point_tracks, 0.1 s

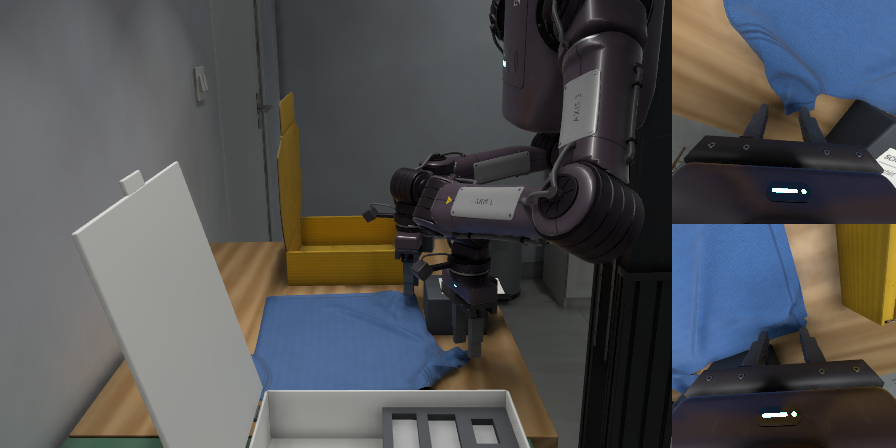R 155 125 1330, 3 96 29, 28 -29 92, 44. L 219 199 1082, 3 96 29, -26 -27 93, 44. Base. Camera 554, -3 -96 -29
0: (410.4, 227.9, 1.295)
1: (407.4, 289.5, 1.301)
2: (412.9, 277.9, 1.360)
10: (467.8, 274.8, 1.047)
11: (457.4, 333.5, 1.112)
12: (474.7, 350.4, 1.052)
base: (0.000, 0.000, 0.000)

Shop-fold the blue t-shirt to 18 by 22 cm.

0: (410.1, 227.8, 1.295)
1: (405.1, 288.9, 1.304)
2: (414.6, 278.3, 1.357)
10: (466.7, 274.7, 1.049)
11: (459.2, 333.4, 1.113)
12: (470.5, 350.1, 1.054)
